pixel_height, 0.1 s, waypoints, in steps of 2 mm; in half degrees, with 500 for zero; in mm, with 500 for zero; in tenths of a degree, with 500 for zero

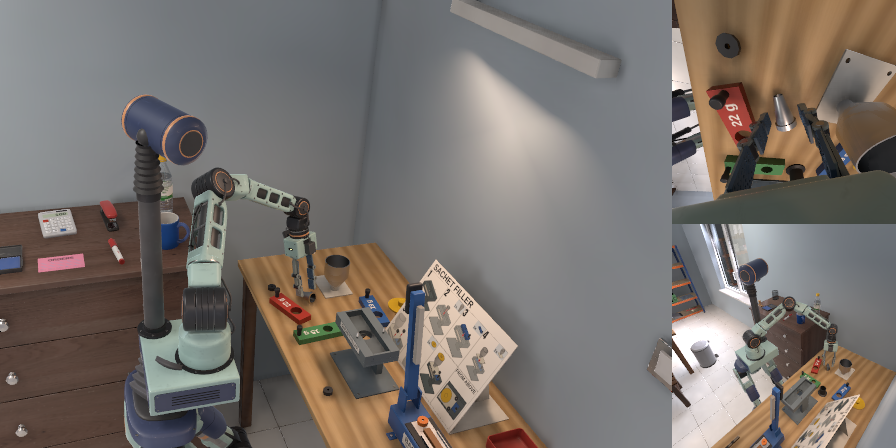R 18 1270 1868, 18 97 -14, 62 0 78, 50. Base. Camera 2099, 4 48 88, 100 -9 0

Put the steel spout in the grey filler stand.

R307286416522501528503 B500501500
